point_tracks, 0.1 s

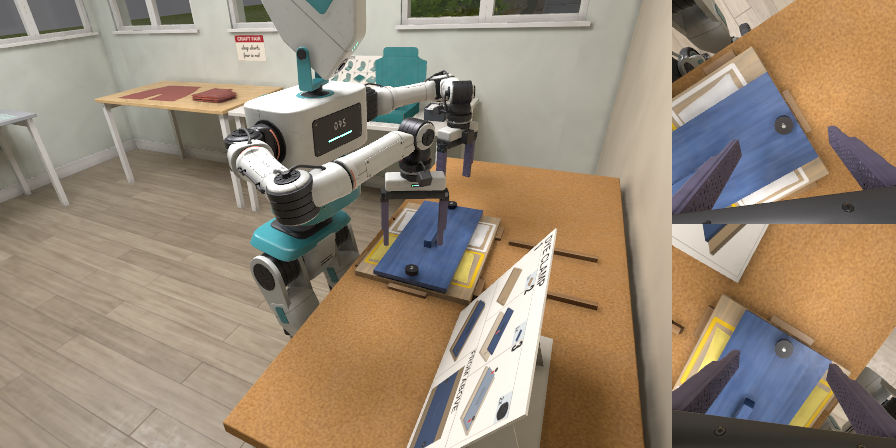R 184 36 990, 7 86 50, -99 1 11, 115. L 361 -139 1269, 7 86 50, 78 -36 52, 115. Base. Camera 679, -6 -86 -50
0: (413.3, 192.9, 0.930)
1: (440.6, 237.9, 0.983)
2: (383.4, 238.2, 0.998)
10: (456.1, 140.0, 1.209)
11: (466.5, 171.2, 1.303)
12: (438.7, 184.5, 1.234)
base: (0.000, 0.000, 0.000)

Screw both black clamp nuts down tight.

0: (413.7, 181.5, 0.916)
1: (444.2, 227.7, 0.968)
2: (380.6, 228.3, 0.985)
10: (456.9, 130.6, 1.195)
11: (468.6, 162.3, 1.293)
12: (437.9, 176.6, 1.216)
